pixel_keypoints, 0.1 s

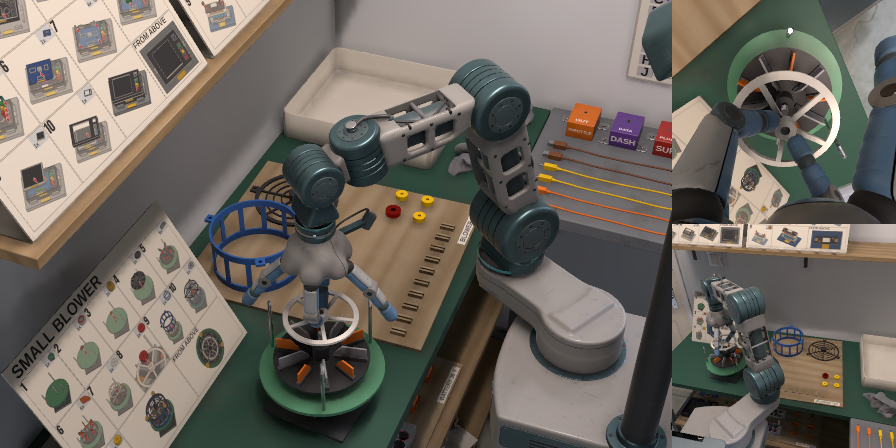R -27 133 1645, 2 76 64, -17 64 -75, 19, tips 0 -19 157, 112 0 147, 0 18 158, -111 0 148. Base. Camera 2218, -2 -77 -64

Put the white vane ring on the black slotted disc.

R479543503483621499481637506t500503499i500500500m500496498r500500500 B500500500
